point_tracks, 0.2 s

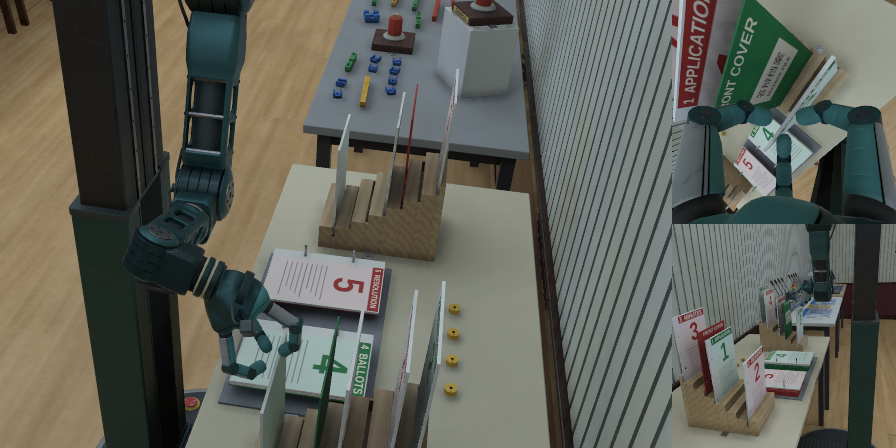R -93 200 1236, 43 78 46, -89 29 36, 31, tips 0 -23 136, 21 12 137, -21 12 137. Base. Camera 1900, 6 -82 -57
0: (232.6, 298.4, 1.181)
1: (287.0, 353.8, 1.227)
2: (257.6, 361.6, 1.245)
3: (0.000, -0.023, 0.136)
4: (0.021, 0.012, 0.137)
5: (-0.021, 0.012, 0.137)
base: (0.000, 0.000, 0.000)

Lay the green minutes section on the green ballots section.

0: (233.9, 300.5, 1.185)
1: (287.8, 356.1, 1.231)
2: (258.4, 363.7, 1.249)
5: (-0.021, 0.012, 0.136)
